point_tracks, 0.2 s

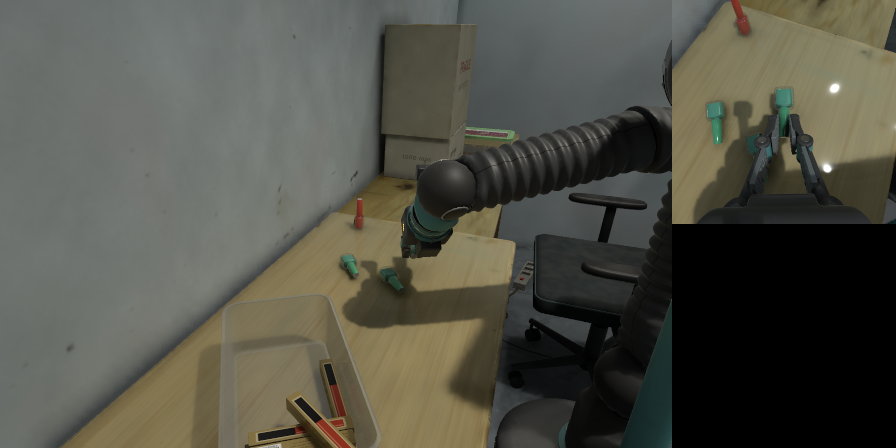R 140 46 818, -3 40 92, 100 -2 4, 12. Camera 424, 0 -92 -40
0: (426.6, 222.1, 0.708)
1: (403.3, 248.4, 0.817)
2: (420.8, 248.1, 0.818)

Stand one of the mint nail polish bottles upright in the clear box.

0: (416.6, 200.6, 0.672)
1: (398.3, 241.3, 0.773)
2: (409.8, 241.0, 0.774)
